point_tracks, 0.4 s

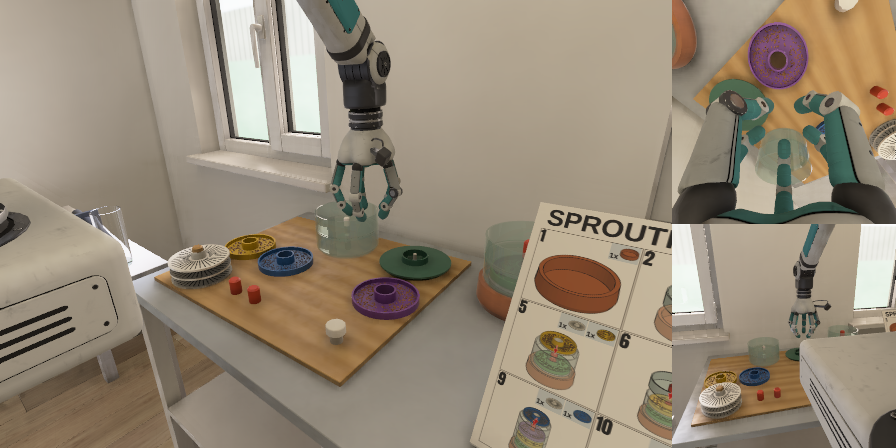R 61 -30 766, 6 93 37, -74 -21 64, 50, tips 0 -33 147, 32 -10 146, 20 27 147, -19 27 147, -32 -10 146. Base. Camera 434, -6 -93 -36
0: (365.3, 143.3, 0.721)
1: (382.3, 210.5, 0.743)
2: (352.9, 203.6, 0.788)
3: (0.000, -0.033, 0.147)
4: (0.032, -0.010, 0.146)
5: (0.020, 0.027, 0.147)
6: (-0.019, 0.027, 0.147)
7: (-0.032, -0.010, 0.146)
base: (0.000, 0.000, 0.000)

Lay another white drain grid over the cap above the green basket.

0: (310.4, 149.3, 0.750)
1: (328.3, 213.9, 0.771)
2: (302.8, 207.1, 0.817)
4: (0.032, -0.011, 0.146)
6: (-0.019, 0.027, 0.146)
